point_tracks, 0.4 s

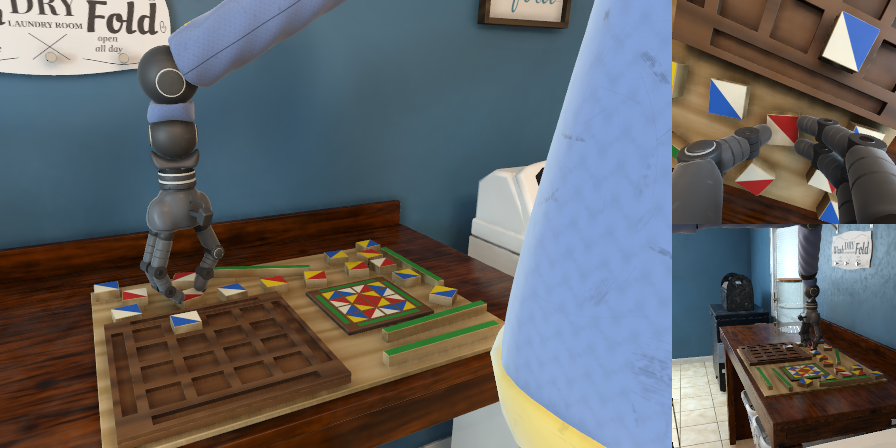R -265 108 887, -1 96 29, -71 20 -68, 27, tips 0 -26 176, 15 24 178, -15 24 178. Base. Camera 1310, 1 -96 -29
0: (180.0, 219.1, 0.852)
1: (197.7, 280.2, 0.903)
2: (173.4, 287.8, 0.871)
3: (0.000, -0.026, 0.176)
4: (0.015, 0.024, 0.178)
5: (-0.015, 0.024, 0.178)
base: (0.000, 0.000, 0.000)

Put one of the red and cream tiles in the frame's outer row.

0: (180.3, 219.3, 0.851)
1: (195.5, 281.2, 0.899)
2: (176.3, 287.2, 0.874)
3: (0.000, -0.021, 0.176)
4: (0.015, 0.019, 0.178)
5: (-0.015, 0.019, 0.178)
